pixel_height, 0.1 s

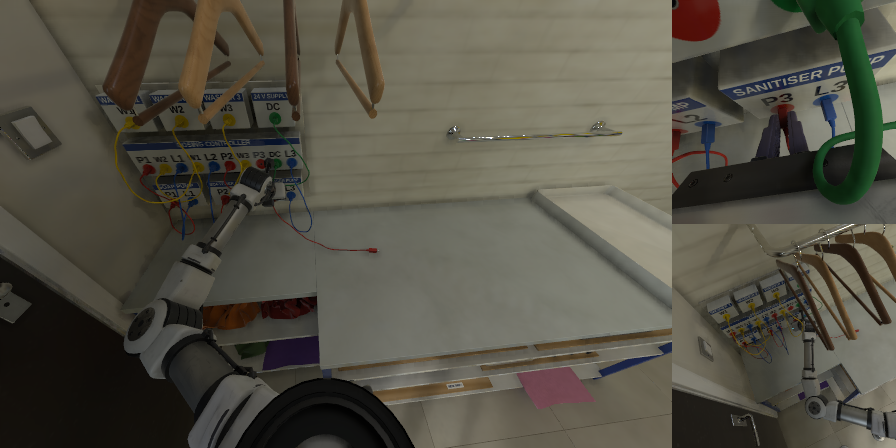R -225 467 663, -7 71 70, 99 0 11, 12. Base. Camera 608, 0 67 75, 100 0 0

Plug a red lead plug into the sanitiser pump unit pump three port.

R273197141500500500520 B500500500
